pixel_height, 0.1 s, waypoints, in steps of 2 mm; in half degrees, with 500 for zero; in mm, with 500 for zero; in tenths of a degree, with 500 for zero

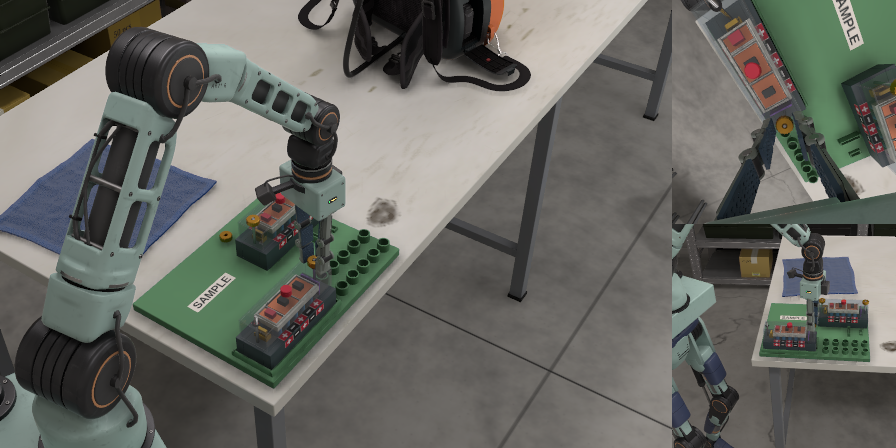R -38 1079 1151, 1 100 0, -67 0 74, 28. Base. Camera 2066, 0 66 75, 100 0 0

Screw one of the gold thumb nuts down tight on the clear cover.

R313255494499397500499 B500500500
